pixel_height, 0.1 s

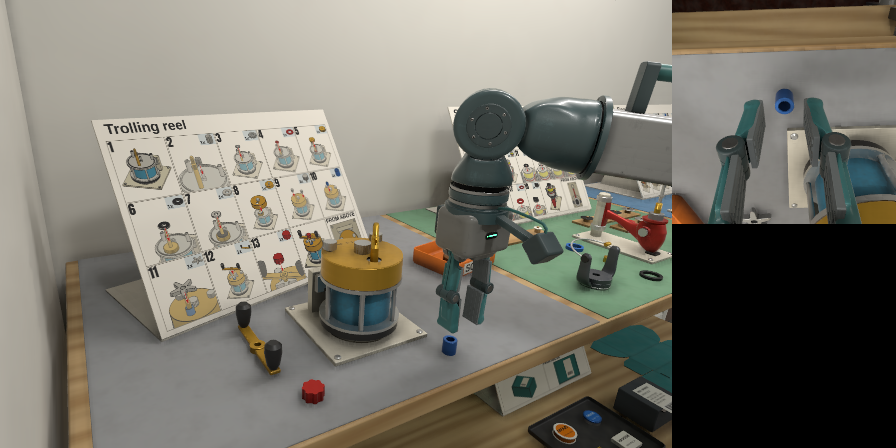R 162 274 486, 0 100 0, -86 0 -50, 30. Base. Camera 336, 1 32 95, 100 -3 0

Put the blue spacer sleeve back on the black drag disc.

R458311062500500500501
